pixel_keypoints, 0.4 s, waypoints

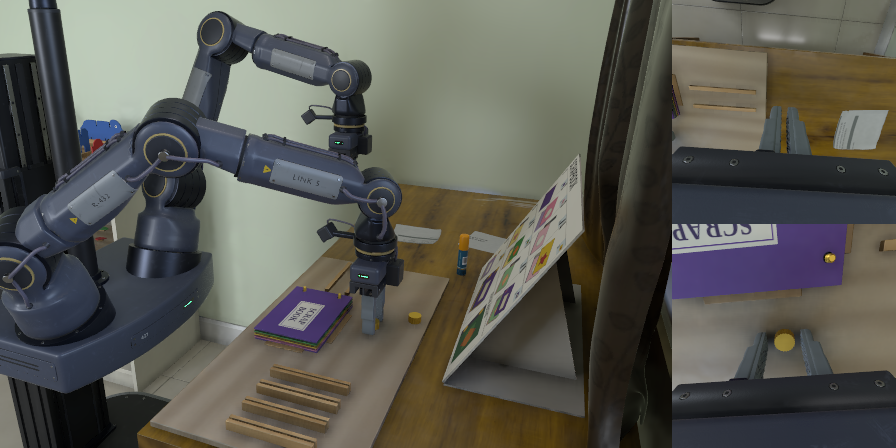R 62 161 955, 0 94 35, 36 -33 87, 36. L 26 -76 1194, -1 94 35, 37 -32 87, 6. Base. Camera 510, 1 -94 -35

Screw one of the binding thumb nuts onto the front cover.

R539543500533646517538637484 L512360500514441502509448498 B500500500
